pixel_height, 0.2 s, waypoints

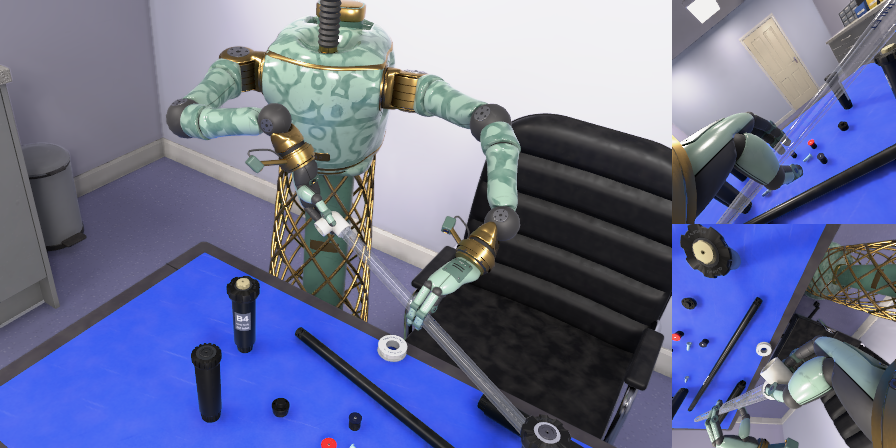R 30 603 895, 62 33 -71, 7 88 48, 16, tips 16 25 104, 16 51 105, 4 55 105. L 175 679 754, -36 92 -16, 55 35 76, 28, tips 12 -20 103, 18 -62 105, 4 -59 104. Camera 848, 3 56 83, 100 -6 0

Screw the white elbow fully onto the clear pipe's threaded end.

R331223246464485537486t498535482i500476489m501486494 L419316168500500500512t500505501i500499500m500488500
